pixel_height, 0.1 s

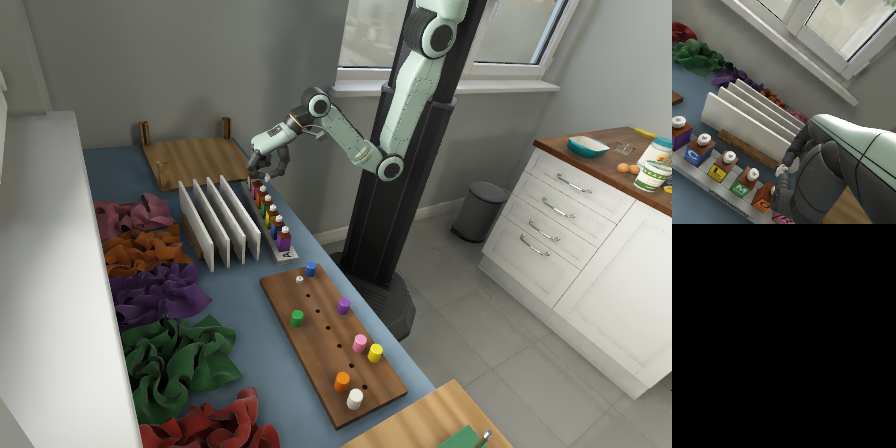R -112 575 972, -6 100 -3, -90 -7 -43, 5, tips 22 38 128, 24 70 131, 8 54 76, -14 52 68. Base. Camera 709, 10 58 81, 99 -17 0

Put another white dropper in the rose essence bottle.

R259172123501501500495t500504498i501496498m500500500r500500500 B500500500
